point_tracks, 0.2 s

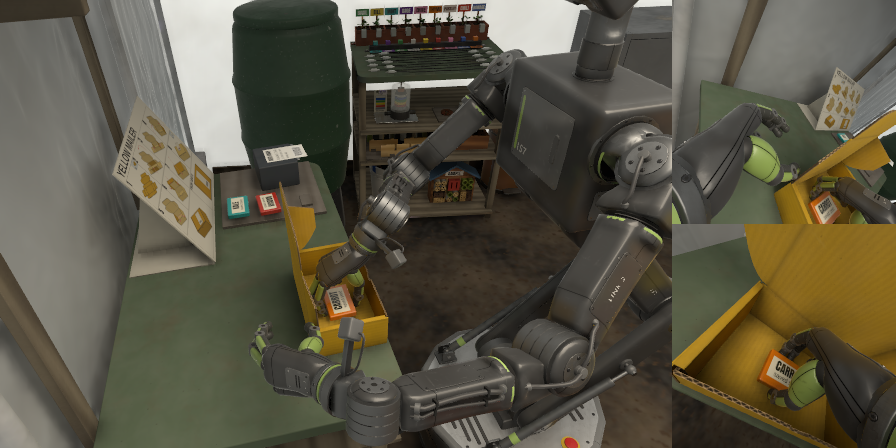R 5 164 971, 4 81 58, -97 17 -18, 50, tips 15 12 124, 23 77 125, 6 77 125, -11 43 56, -22 42 51. L -76 171 769, -8 -28 96, 99 -8 6, 50, tips 15 -15 124, 24 -79 125, 7 -79 125, -10 -40 66, -21 -39 60. Base. Camera 1504, -3 -81 -59
0: (335.6, 258.2, 0.901)
1: (354.2, 300.5, 0.978)
2: (320.7, 307.3, 0.965)
3: (0.015, 0.012, 0.124)
4: (0.023, 0.077, 0.125)
5: (0.006, 0.077, 0.125)
6: (-0.011, 0.043, 0.056)
7: (-0.022, 0.042, 0.051)
10: (286.9, 372.8, 0.654)
11: (309.5, 327.5, 0.771)
12: (265.9, 331.7, 0.767)
13: (0.015, -0.015, 0.124)
14: (0.024, -0.079, 0.125)
15: (0.007, -0.079, 0.125)
16: (-0.010, -0.040, 0.066)
17: (-0.021, -0.039, 0.060)
base: (0.000, 0.000, 0.000)

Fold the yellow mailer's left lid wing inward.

0: (336.8, 262.4, 0.909)
1: (351.5, 304.4, 0.984)
2: (325.5, 309.7, 0.975)
3: (0.016, 0.033, 0.121)
4: (0.023, 0.069, 0.124)
5: (0.006, 0.068, 0.123)
10: (309.9, 362.5, 0.667)
11: (326.0, 319.0, 0.784)
12: (283.0, 324.5, 0.778)
14: (0.024, -0.079, 0.126)
